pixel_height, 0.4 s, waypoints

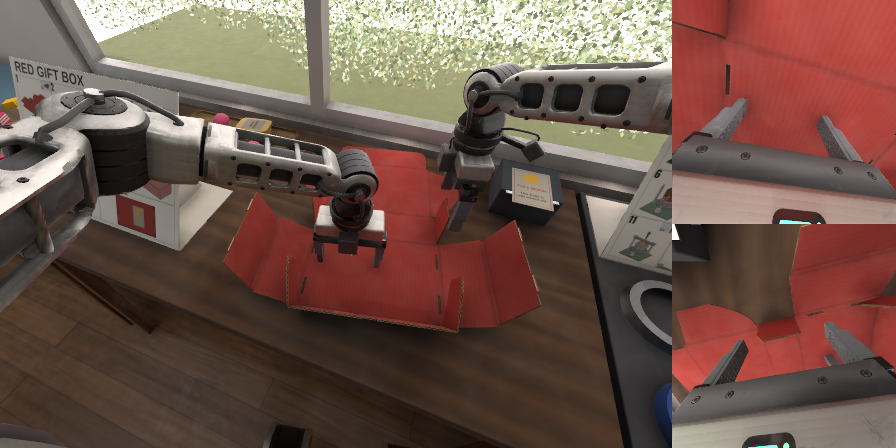R 218 401 396, -1 100 -7, -14 -7 -99, 108. L 25 486 329, 0 100 1, 99 0 -12, 98. Base. Head 8 50. Camera 501, 0 76 65, 100 0 0

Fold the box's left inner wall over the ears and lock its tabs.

R445219063497502500500 L347262001499500500501 B500500500
